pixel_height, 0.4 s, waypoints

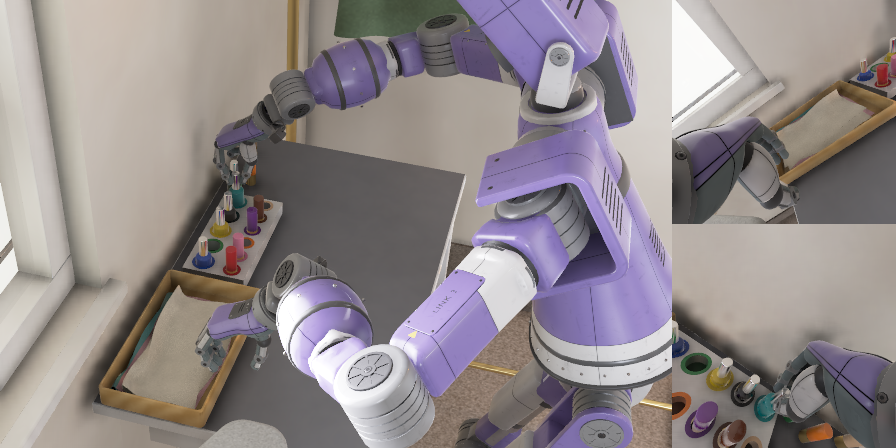R -140 1191 1599, 0 100 0, -97 0 25, 7, tips 15 34 124, 24 56 126, 6 56 125, -10 43 56. L -100 1162 1100, 0 100 1, 97 1 -25, 42, tips 15 -18 124, 21 -75 125, 4 -75 125, -12 -76 122. Base. Camera 1281, 3 63 78, 100 -4 0

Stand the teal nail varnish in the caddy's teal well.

R235180080501501501493t501511497i498494498m500495498r500500500 L237357118500500500501t500500501i500500501m500500500r500500500 B500500500
